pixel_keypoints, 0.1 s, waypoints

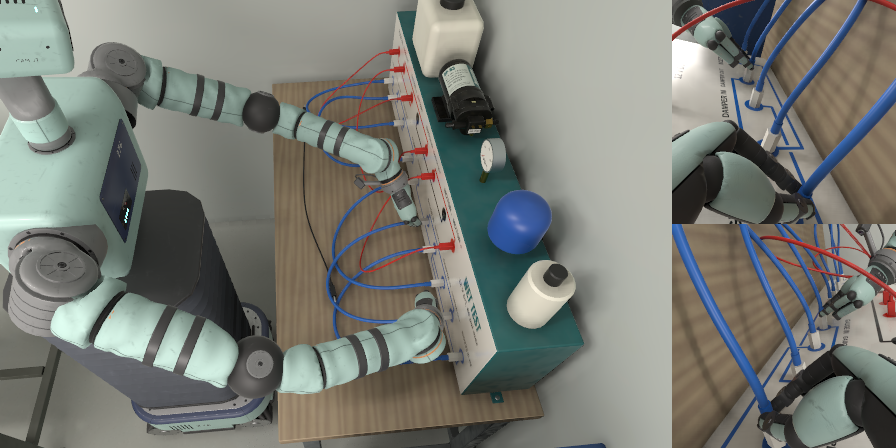R 216 197 992, 52 44 73, -10 -82 56, 0, tips 16 33 104, 15 49 106, 5 38 53. L 194 -5 1132, 47 38 80, -28 -79 54, 1, tips 14 -26 106, 15 -42 105, 5 -37 53. Base. Camera 1011, 0 -57 -82

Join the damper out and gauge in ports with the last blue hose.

R583609504606643502604630502t498514495i502481492m500499501 L565464504581492502583498505t501475491i503518491 B501500500
